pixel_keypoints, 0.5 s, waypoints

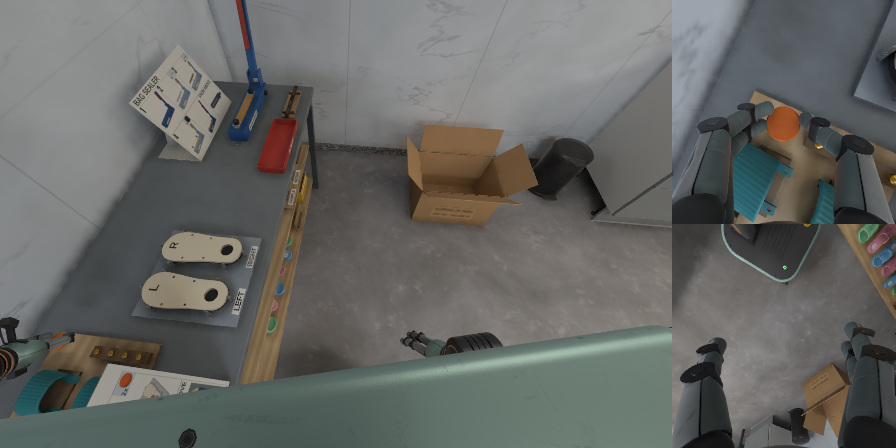R 222 328 648, -1 49 87, -63 -68 37, 126, tips 0 -75 146, 12 74 147, -12 74 147. L -706 289 697, -24 8 97, 96 -16 25, 31, tips 0 25 145, 12 -19 145, -12 -26 147. Base. Camera 1649, 0 -54 -84

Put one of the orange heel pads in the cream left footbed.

R612703500i500500500m500500500 L248637501284619496267626499t500495499i500500500m500507499 B500500500
